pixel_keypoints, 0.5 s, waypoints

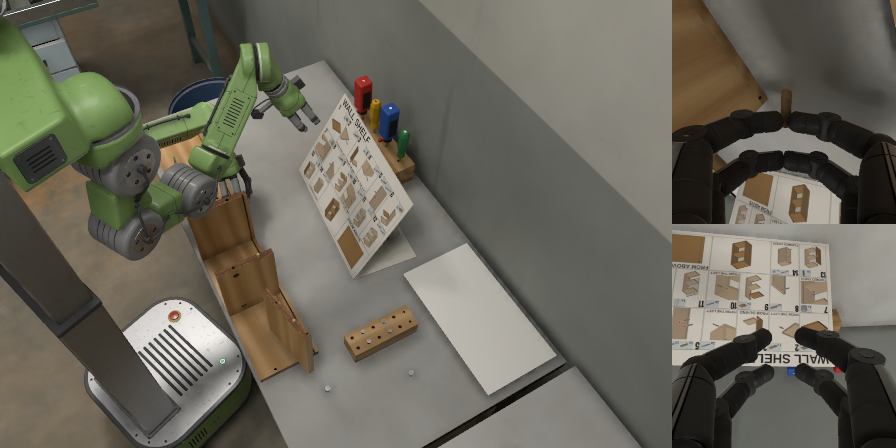R -75 -263 1459, 38 31 87, -49 -73 48, 19, tips 18 -17 147, 18 17 147, -18 17 147, -18 -17 146. L -263 -62 1647, 29 86 42, 12 -47 87, 2, tips 18 10 130, 18 -8 130, -18 -6 129, -18 6 130. Base. Camera 1389, 0 -57 -82

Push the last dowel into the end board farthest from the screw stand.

R426312545451356541445342541t500499500i500501500m500501500r500499500 L395387516415443493416443496t500497498i500504497m500504498r500496498 B500500500
